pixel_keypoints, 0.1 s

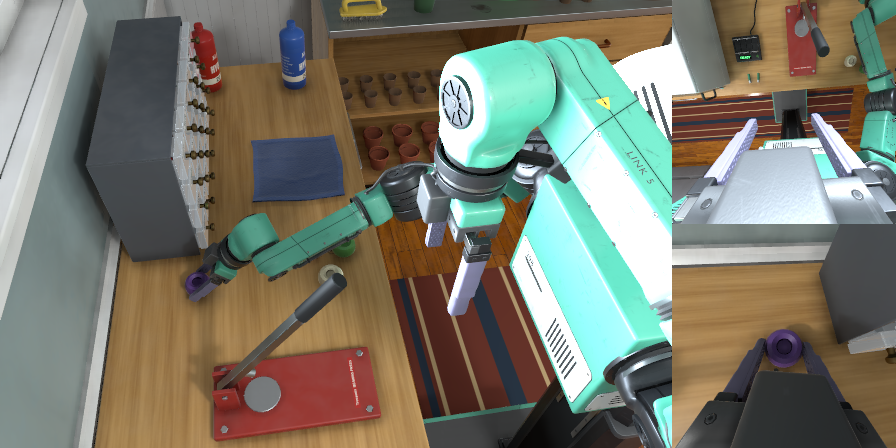R -291 126 1147, -62 47 62, 5 -77 64, 53. L 119 49 587, 0 65 76, -15 -75 65, 80. Camera 984, 0 -64 -77

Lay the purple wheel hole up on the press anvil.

R391545488359601492365564487 L628451500
